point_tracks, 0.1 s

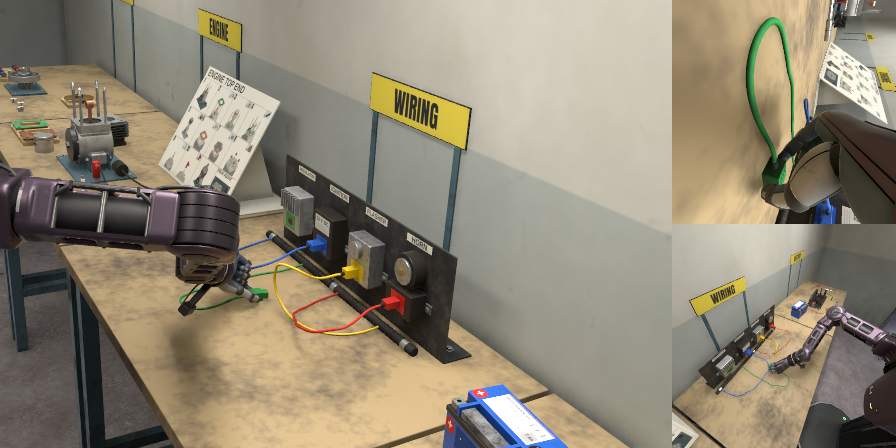R -157 127 1475, 66 52 54, -40 -36 84, 15, tips 12 20 105, 13 58 105, 5 37 62, -8 34 56, -18 33 50. Base. Camera 1468, 6 -93 -37
0: (200.5, 259.6, 1.411)
1: (252.6, 296.0, 1.460)
2: (246.7, 287.8, 1.490)
3: (0.012, 0.020, 0.105)
4: (0.013, 0.058, 0.105)
5: (0.005, 0.037, 0.062)
6: (-0.008, 0.034, 0.056)
7: (-0.018, 0.033, 0.050)
base: (0.000, 0.000, 0.000)

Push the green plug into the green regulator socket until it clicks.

0: (201.5, 260.9, 1.412)
1: (253.0, 296.5, 1.464)
2: (248.2, 289.7, 1.489)
3: (0.012, 0.025, 0.105)
4: (0.013, 0.053, 0.105)
5: (0.006, 0.037, 0.062)
7: (-0.018, 0.032, 0.050)
